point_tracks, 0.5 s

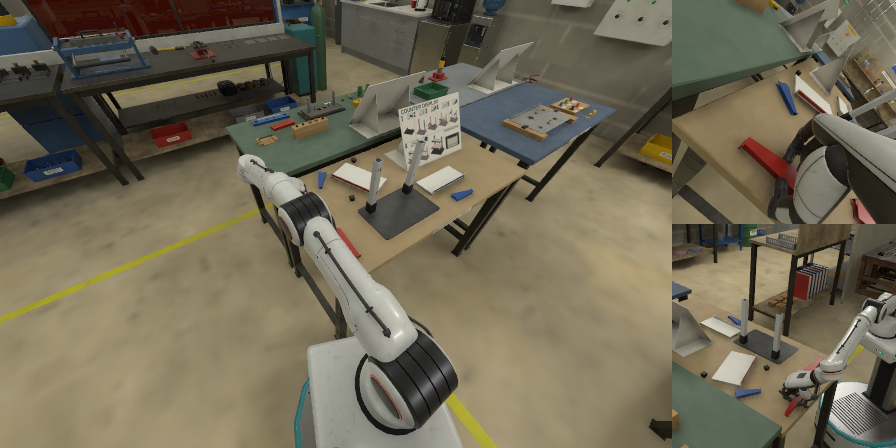R -184 -78 1063, 9 73 67, 77 -48 41, 13, tips 24 41 154, 25 88 156, 9 62 93, -14 58 83, -30 58 75. Base. Head -11 49. Camera 756, 0 -65 -76
0: (288.3, 183.4, 0.982)
1: (291.3, 207.5, 1.056)
2: (297.4, 204.2, 1.070)
3: (0.024, 0.041, 0.154)
4: (0.025, 0.088, 0.156)
5: (0.009, 0.062, 0.093)
6: (-0.014, 0.058, 0.083)
7: (-0.030, 0.058, 0.075)
base: (0.000, 0.000, 0.000)
head: (-0.198, 0.860)

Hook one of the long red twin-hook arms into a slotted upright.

0: (288.3, 180.6, 0.973)
1: (292.8, 204.4, 1.049)
2: (296.6, 202.4, 1.058)
3: (0.024, 0.044, 0.153)
4: (0.025, 0.085, 0.155)
5: (0.009, 0.064, 0.091)
6: (-0.014, 0.060, 0.081)
7: (-0.030, 0.060, 0.073)
